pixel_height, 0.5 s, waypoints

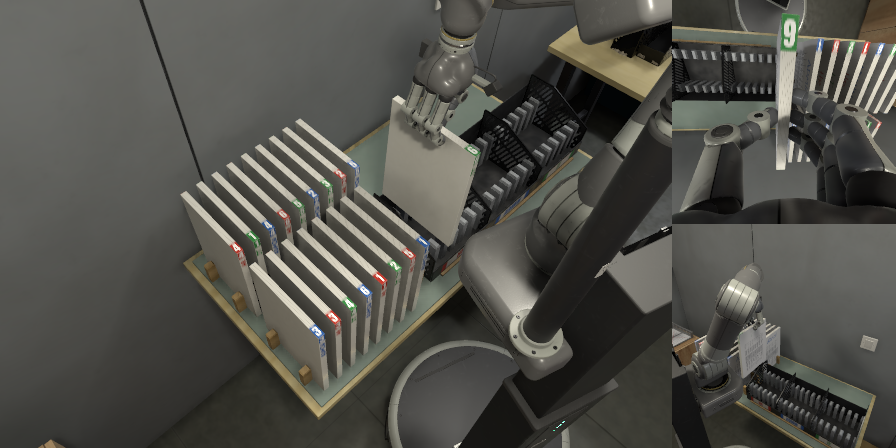R 178 751 764, -7 100 -5, -73 -9 -67, 10, tips 0 -18 175, 30 16 178, 0 15 178, -30 15 178. Base. Camera 1261, -1 82 58, 100 2 0

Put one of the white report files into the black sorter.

R496075509500500499490t500519491i500490497m500489496r500489496
